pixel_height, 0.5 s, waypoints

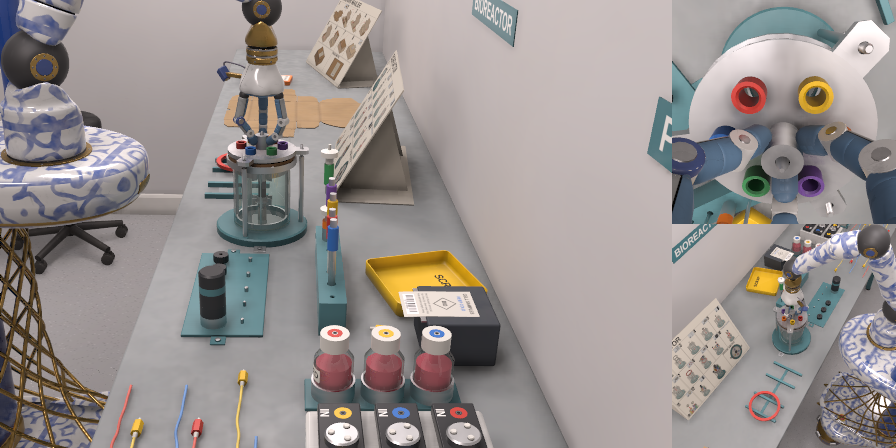R -132 470 1455, -1 100 -1, 85 1 53, 19, tips 0 -17 147, 15 9 146, -15 9 146. Base. Camera 668, 1 41 91, 100 -3 0

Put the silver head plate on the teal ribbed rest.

R260104261500500500485t500523487i473484480m526484481 B500500500
